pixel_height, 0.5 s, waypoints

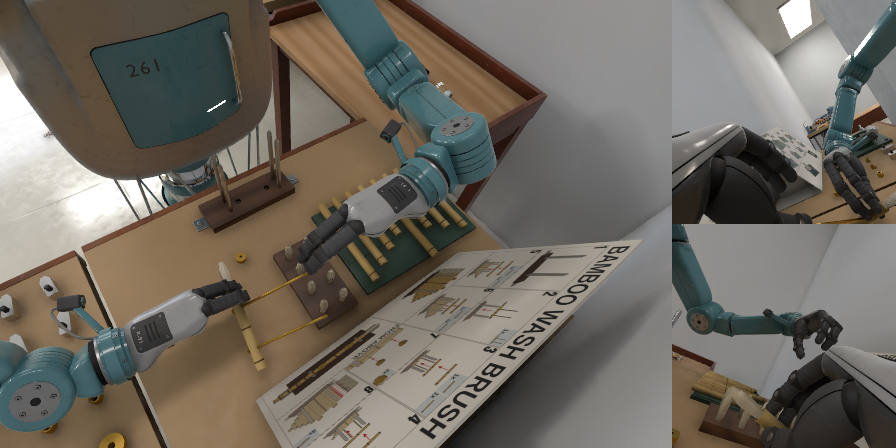R -103 513 200, 53 67 52, 72 -68 14, 9, tips 15 33 124, 24 57 126, 7 58 125. L 17 408 219, -57 76 -29, 47 60 64, 32, tips 16 -23 124, 24 -70 125, 7 -71 125. Base. Camera 586, 7 84 54, 100 -9 0

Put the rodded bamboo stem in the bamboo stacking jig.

R231296078503473481491t502512496i499494498m500495498 L320254178500500500499t500500500i500501500m500501500 B500500500
